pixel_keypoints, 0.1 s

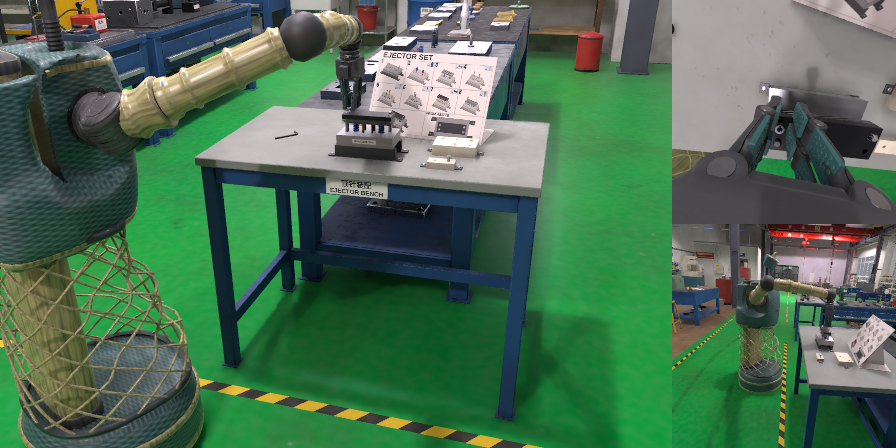R 51 -392 2120, 5 88 47, 89 17 -42, 18. Base. Camera 706, -3 -90 -42

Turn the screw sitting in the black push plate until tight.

R512263500506318497518318504 B500500500
